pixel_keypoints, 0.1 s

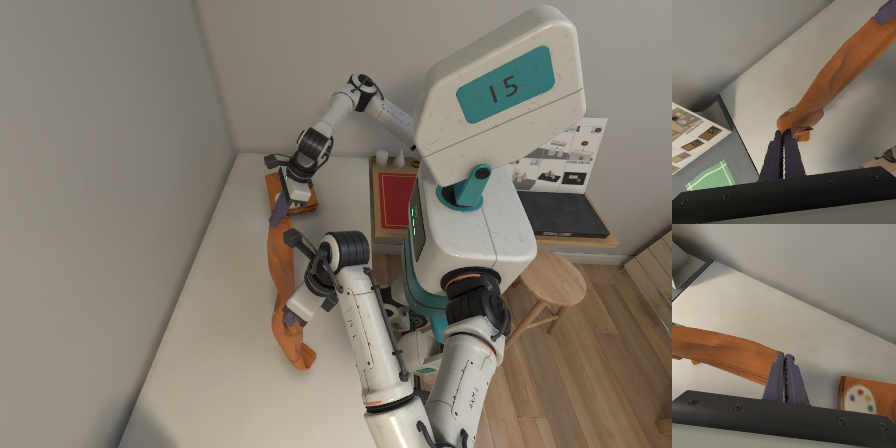R -171 -9 856, -46 67 58, -29 -73 62, 4. L -92 195 640, -41 59 70, 45 -53 72, 4. Base. Camera 1675, 1 -64 -77

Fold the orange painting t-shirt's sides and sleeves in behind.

R459427483442478487440473481 L478588477456622473451631479 B500500500
